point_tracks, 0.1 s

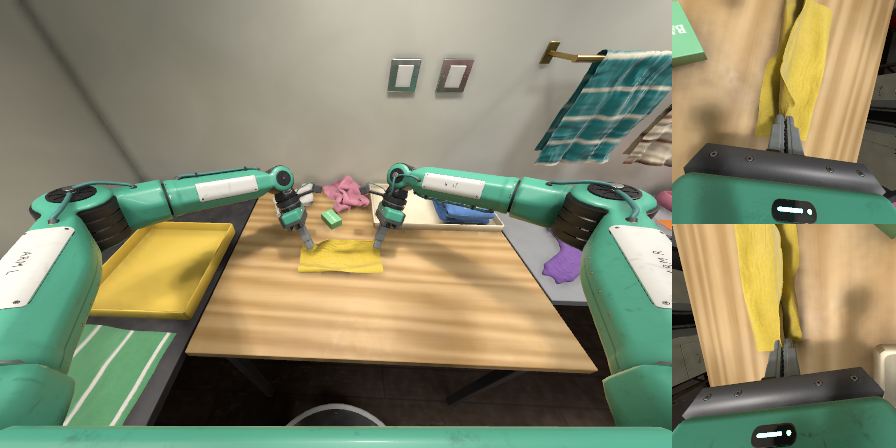R 125 60 682, -29 91 30, -2 -32 95, 2. L -80 60 680, 39 87 31, 2 33 -94, 2. Base. Head 0 43. Camera 1333, 0 -73 -69
0: (390.5, 206.0, 0.646)
1: (376.6, 244.1, 0.672)
2: (375.3, 241.2, 0.692)
10: (290.9, 207.8, 0.642)
11: (308.2, 244.5, 0.670)
12: (308.9, 241.4, 0.691)
base: (0.000, 0.000, 0.000)
head: (0.001, 0.752)

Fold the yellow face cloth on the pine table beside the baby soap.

0: (388.8, 207.8, 0.662)
1: (375.5, 245.2, 0.685)
2: (374.3, 242.7, 0.704)
10: (292.0, 209.4, 0.660)
11: (308.7, 245.6, 0.682)
12: (309.4, 242.9, 0.703)
